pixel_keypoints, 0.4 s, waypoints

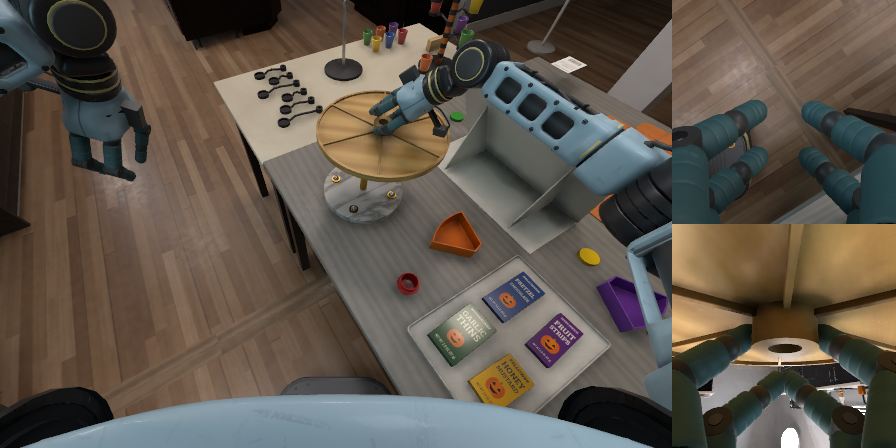R 97 -236 622, -58 6 81, -58 67 -46, 32, tips 19 -23 130, 19 25 131, -19 4 131, -19 -5 130. L -336 -99 443, -35 49 80, 8 -84 54, 21, tips 19 19 131, 19 -19 131, -19 -19 131, -19 19 131. Base. Head 0 57. Camera 658, 0 -54 -84

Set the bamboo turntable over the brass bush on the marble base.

R570321558532347541525360553t500531486i500451466m500459460r500539462 L260307499292390502279421497t500500501i500500500m500500500r500500500 B500500500 E500500
